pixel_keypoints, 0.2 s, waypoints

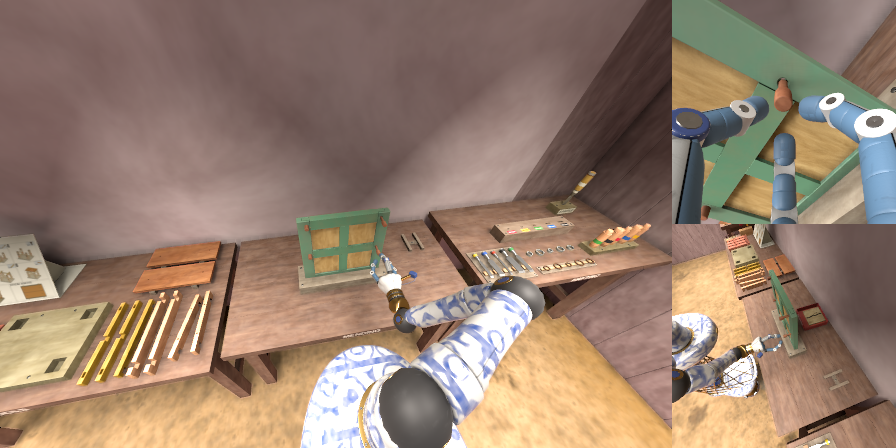R 183 147 912, -17 -67 72, 0 73 68, 27, tips 0 -22 147, 19 11 146, -18 11 146. Base. Head -10 43. Camera 941, 0 -73 -68

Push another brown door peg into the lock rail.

R554587505543546511543554501t500500501i500500500m500500501 B500500500
